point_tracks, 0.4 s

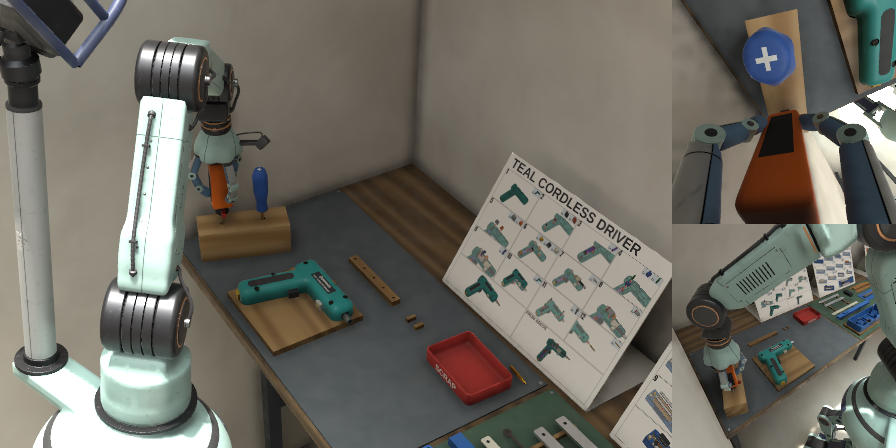R -234 -69 1962, -1 79 61, -47 54 -70, 42, tips 0 -30 146, 26 12 146, -23 17 144. Base. Camera 1263, 0 -80 -59
0: (216.6, 139.7, 1.888)
1: (229.0, 181.5, 1.983)
2: (212.2, 196.9, 1.940)
3: (0.000, -0.030, 0.146)
4: (0.026, 0.012, 0.146)
5: (-0.023, 0.017, 0.144)
base: (0.000, 0.000, 0.000)

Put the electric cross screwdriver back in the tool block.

0: (216.6, 139.7, 1.888)
1: (239.7, 171.5, 2.012)
2: (200.7, 207.6, 1.912)
3: (0.000, -0.075, 0.149)
4: (0.066, 0.038, 0.149)
5: (-0.061, 0.036, 0.150)
base: (0.000, 0.000, 0.001)
